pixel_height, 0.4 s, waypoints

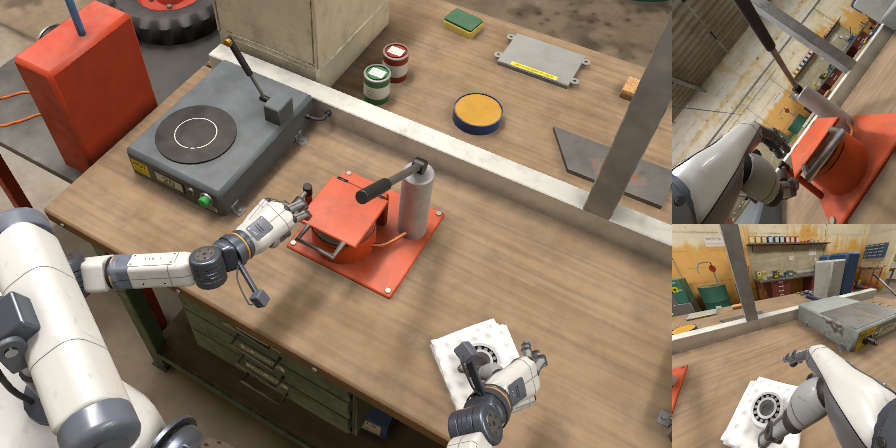R 259 1048 500, -10 75 66, 97 -9 25, 96, tips 15 -13 123, 24 105 125, 6 106 126, -10 40 66, -22 39 60. L -98 1042 792, 32 72 62, -65 64 -41, 37, tips 15 -21 124, 24 -73 125, 6 -73 125, -10 -40 66, -21 -39 59. Camera 1188, -1 80 60, 100 2 0

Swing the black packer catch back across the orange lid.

R496359139t500500500i500501500m500500500r500500500l500500500 L288198152514509513501t500501501i500500500m500499500r500500499l501500500
